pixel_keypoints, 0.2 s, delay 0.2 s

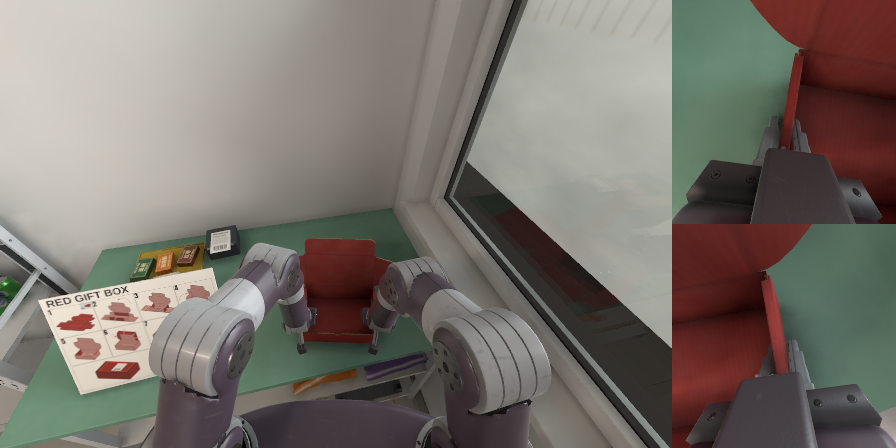R 130 312 904, 5 30 95, 100 0 -5, 15. L -113 304 905, -5 25 97, 100 7 3, 16. Base. Camera 874, 0 -72 -69

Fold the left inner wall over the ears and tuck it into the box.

R540639503534636503541636503 L464640509470635509463634509
